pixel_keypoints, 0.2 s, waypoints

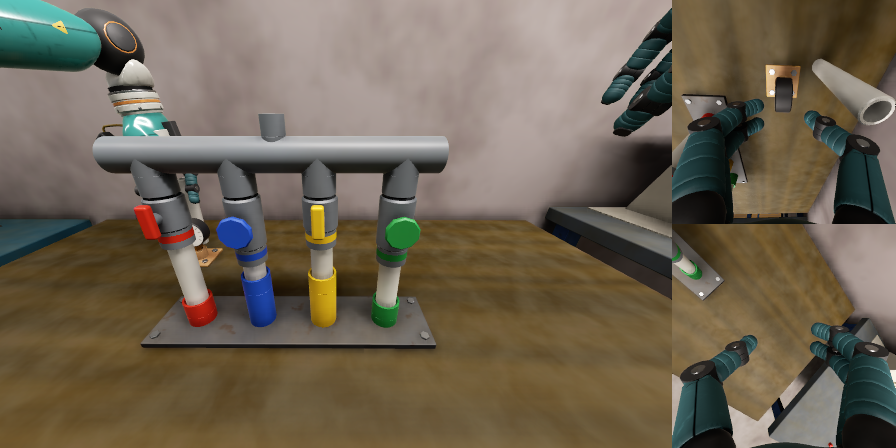R 288 -118 219, -1 65 76, 64 -59 50, 59, tips 0 -39 145, 12 38 147, -12 37 146. L -281 -40 418, 13 88 45, 0 -46 89, 45, tips 0 32 146, 12 -30 147, -12 -30 146. Base. Head 0 25. Camera 264, 0 -91 -42

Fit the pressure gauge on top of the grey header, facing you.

R919079500795338495793298505t500500500i500500500m500500500 L319374516358467504340484525t500494500i500505500m500504501 B500500500
